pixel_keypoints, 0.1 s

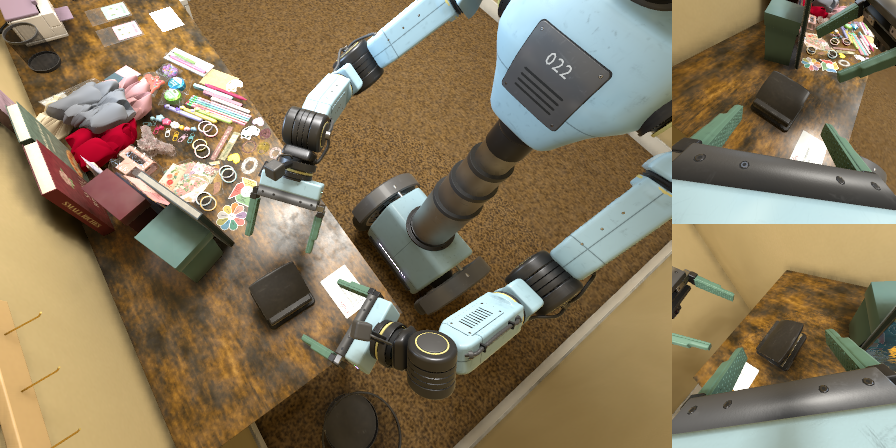R -108 26 623, -26 94 22, -96 -28 2, 110. L -16 163 598, -73 -17 66, 53 -76 39, 110. Camera 752, 9 -40 -91

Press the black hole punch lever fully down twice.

done
